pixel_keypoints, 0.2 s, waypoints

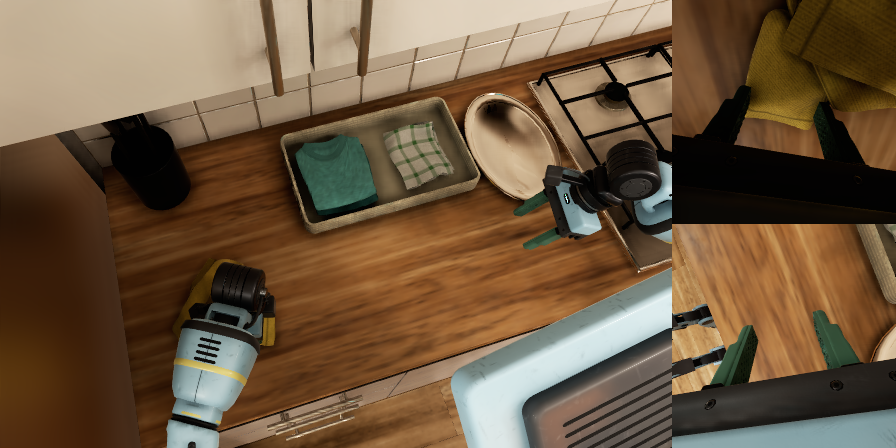R 348 6 950, -50 42 76, -11 -90 43, 57. L -154 189 1019, 0 43 90, -2 -90 43, 64. Base. Camera 1944, 1 -42 -91

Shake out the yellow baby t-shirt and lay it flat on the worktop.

R744458500 L413618508424614507422676507
